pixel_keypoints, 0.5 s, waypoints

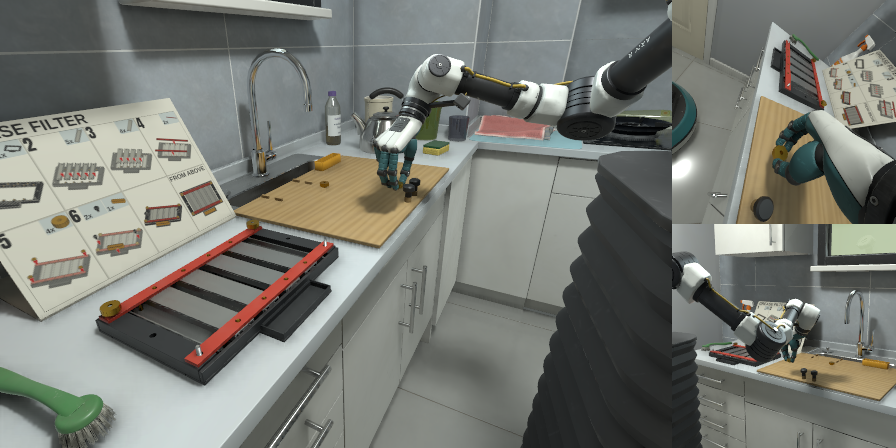R 137 -94 835, 2 90 43, -74 30 -60, 17, tips 15 31 124, 23 64 125, 6 63 124, -10 43 56, -22 42 51. Base. Camera 359, -2 -90 -43

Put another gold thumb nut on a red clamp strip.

R564356485563437482559440489t501515495i499491498m500493497r500500500l501499501 B500500500
